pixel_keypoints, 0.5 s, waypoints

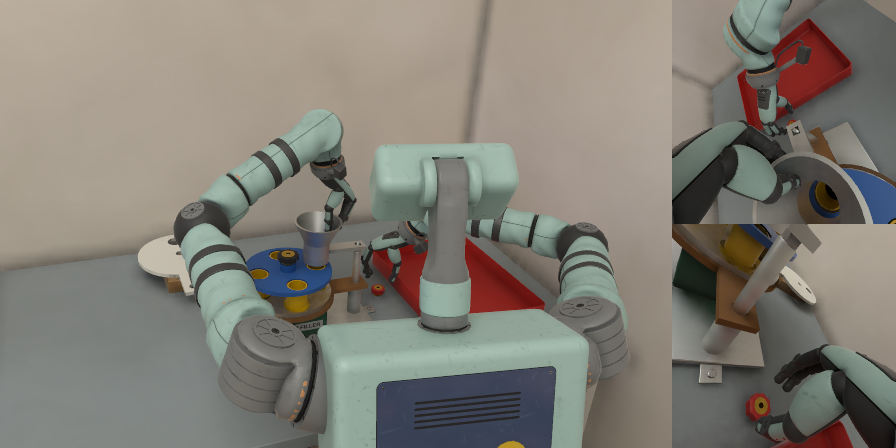R 96 110 1471, -7 89 45, -91 -24 33, 38, tips 13 14 105, 20 65 106, 6 65 105. L -10 8 1324, -33 93 19, -68 -8 -73, 0, tips 13 -34 103, 20 -42 105, 6 -43 104. Base. Camera 812, 5 -89 -45

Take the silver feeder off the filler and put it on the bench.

R549501500558581499530568501t500500500i500500500m500500500 L515404493492490493499492493t506468480i495519490m498516490 B500500500
